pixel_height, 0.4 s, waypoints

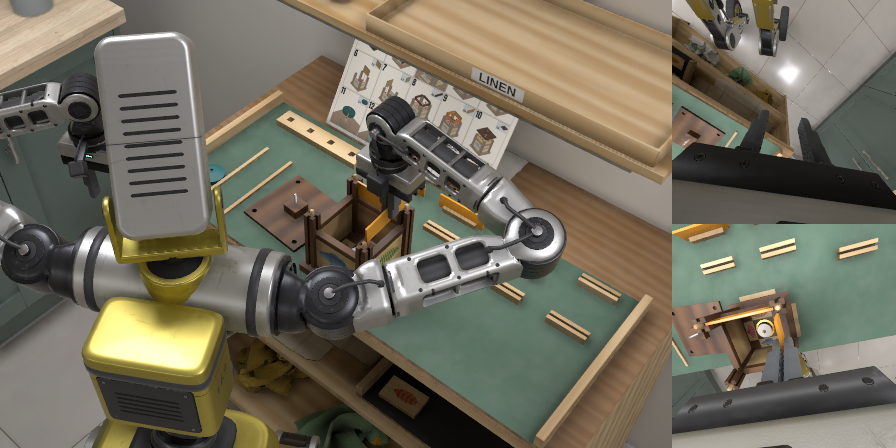R 92 1040 1015, 4 100 5, 76 0 -65, 3. L -401 1024 1042, 0 100 0, -96 0 28, 42. Base. Camera 1235, 0 73 69, 100 0 0

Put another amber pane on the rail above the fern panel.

R388213185500500500497 B500500500
